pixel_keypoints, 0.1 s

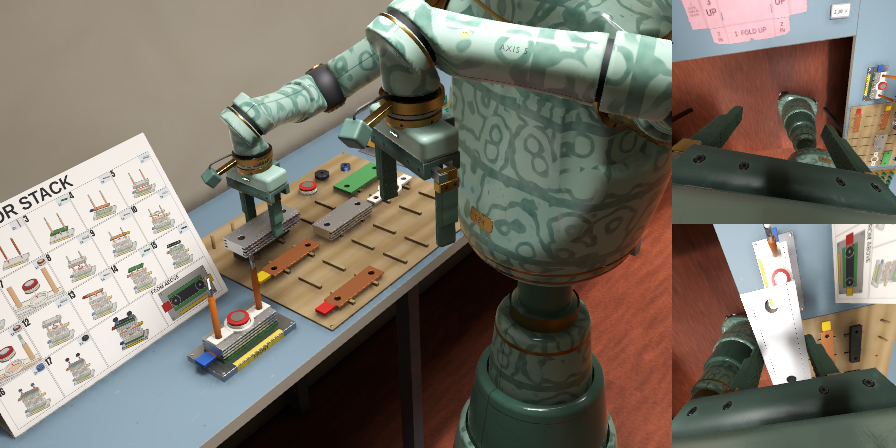R -129 0 1581, 9 83 55, -75 -30 59, 56. L 92 -16 1013, 8 84 54, -47 -45 76, 110. Base. Camera 1068, -8 -84 -54

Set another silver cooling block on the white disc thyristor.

R392437483415533485389515482 L575338500549444500610517500 B500500500
